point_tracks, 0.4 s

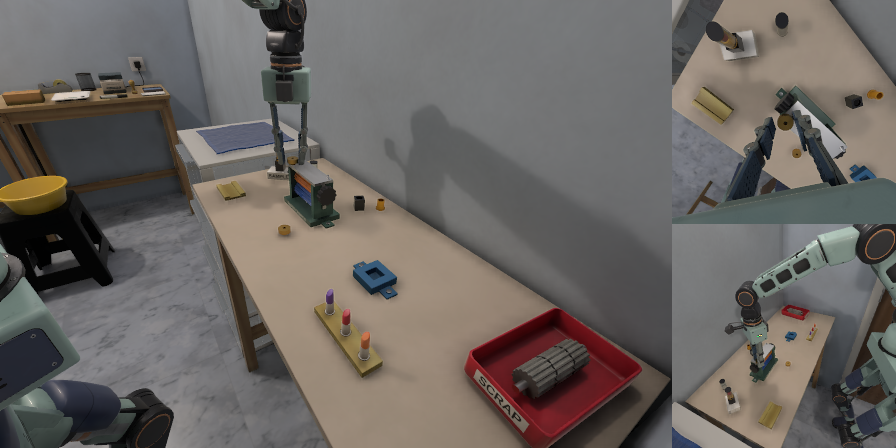R -104 -163 744, -2 84 54, 100 2 0, 34. Base. Camera 388, 1 -84 -54
0: (287.4, 99.5, 0.680)
1: (279.0, 153.1, 0.744)
2: (302.0, 153.7, 0.744)
base: (0.000, 0.000, 0.000)

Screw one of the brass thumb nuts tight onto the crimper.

0: (286.8, 99.6, 0.679)
1: (281.7, 156.6, 0.726)
2: (298.4, 150.5, 0.761)
